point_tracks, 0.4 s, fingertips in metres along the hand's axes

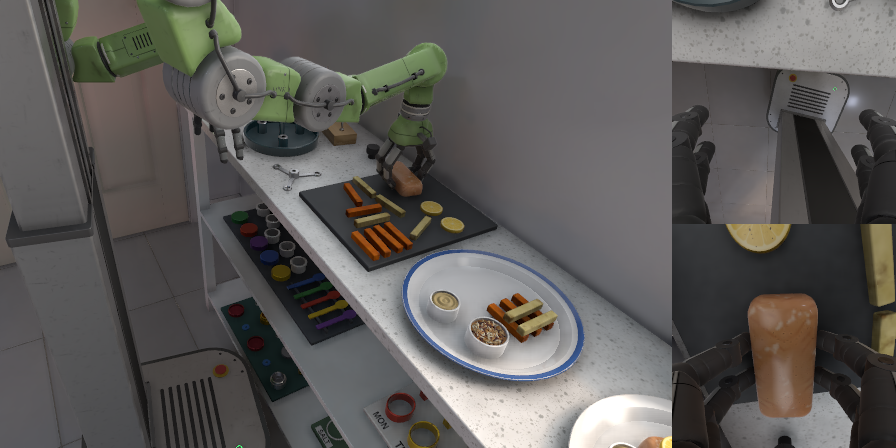R 150 -107 1092, -9 81 58, -92 15 -35, 49, tips 18 -32 146, 18 33 146, -18 33 146, -18 -32 146. L -265 -185 1075, -9 81 58, 56 52 -64, 126, tips 18 74 147, 18 -74 147, -18 -74 147, -18 74 147. Base. Camera 565, 9 -81 -58
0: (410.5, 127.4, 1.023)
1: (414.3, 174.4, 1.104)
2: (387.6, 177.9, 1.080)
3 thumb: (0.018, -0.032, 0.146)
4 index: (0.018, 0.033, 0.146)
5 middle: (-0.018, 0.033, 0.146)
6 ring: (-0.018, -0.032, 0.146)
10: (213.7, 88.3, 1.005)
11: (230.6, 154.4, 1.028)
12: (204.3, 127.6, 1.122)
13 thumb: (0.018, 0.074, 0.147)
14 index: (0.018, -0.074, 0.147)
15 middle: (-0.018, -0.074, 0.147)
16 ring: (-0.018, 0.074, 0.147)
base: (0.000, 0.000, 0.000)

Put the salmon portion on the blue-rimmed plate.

0: (420.9, 124.0, 0.977)
1: (421.6, 174.8, 1.053)
2: (398.3, 175.4, 1.041)
3 thumb: (0.018, -0.024, 0.144)
4 index: (0.018, 0.020, 0.144)
5 middle: (-0.018, 0.020, 0.143)
6 ring: (-0.018, -0.019, 0.143)
10: (213.6, 88.3, 1.005)
11: (230.5, 154.4, 1.028)
12: (204.3, 127.6, 1.122)
